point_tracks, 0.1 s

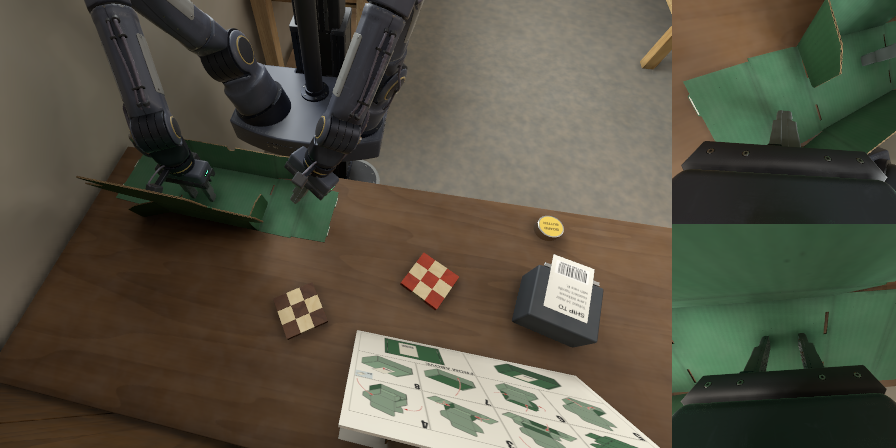R -337 -74 831, 4 46 89, -97 -18 14, 40. L -96 -65 798, -45 49 75, -73 -68 1, 0. Base. Camera 1548, -4 -45 -89
0: (179.7, 164.1, 0.724)
1: (212.4, 195.5, 0.827)
2: (190.5, 191.4, 0.835)
10: (315.4, 165.5, 0.709)
11: (292.5, 193.4, 0.798)
12: (298.5, 199.0, 0.798)
base: (0.000, 0.000, 0.000)

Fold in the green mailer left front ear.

0: (181.0, 165.4, 0.729)
1: (213.6, 196.2, 0.832)
2: (191.8, 192.2, 0.840)
10: (327.3, 152.3, 0.719)
11: (306.8, 180.9, 0.815)
12: (313.4, 185.6, 0.816)
